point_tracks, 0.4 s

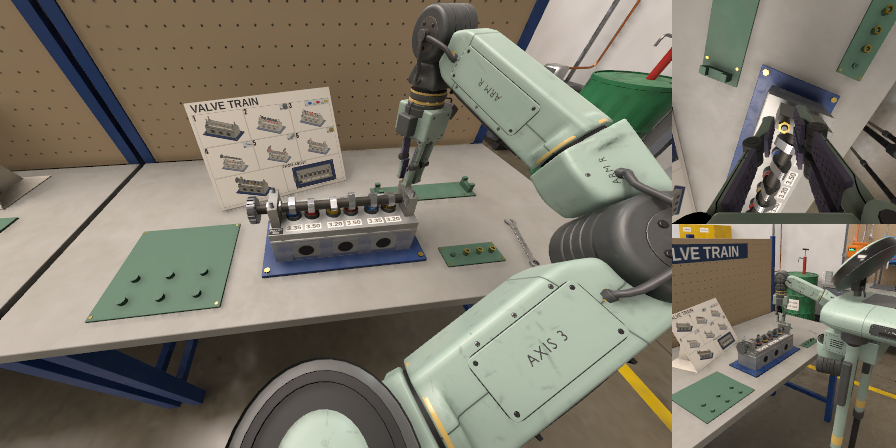R 164 -115 515, 0 71 71, 48 62 -62, 21. Base. Head -7 45. Camera 459, 0 -71 -70
0: (420.5, 118.7, 0.430)
1: (400.6, 168.6, 0.527)
2: (412.7, 177.3, 0.502)
base: (0.000, 0.000, 0.000)
head: (-0.122, 0.781)

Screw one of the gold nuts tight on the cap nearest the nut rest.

0: (419.6, 118.6, 0.431)
1: (396.5, 172.2, 0.517)
2: (414.8, 173.2, 0.514)
head: (-0.121, 0.781)
